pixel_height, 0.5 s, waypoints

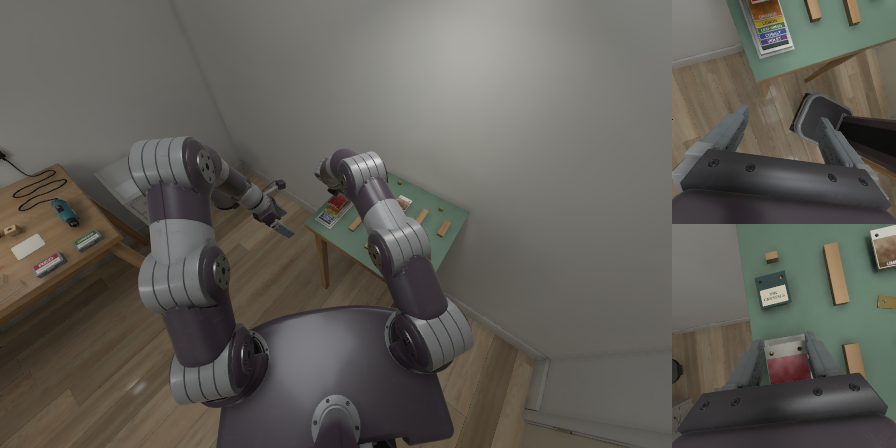R 38 692 635, 31 87 39, 79 0 -62, 57. L -176 649 447, 43 90 8, 38 -10 -92, 94. Base. Camera 761, 0 83 56, 100 0 0

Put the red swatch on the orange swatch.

R344192061500501500490 L285222112500500500500 B500500500
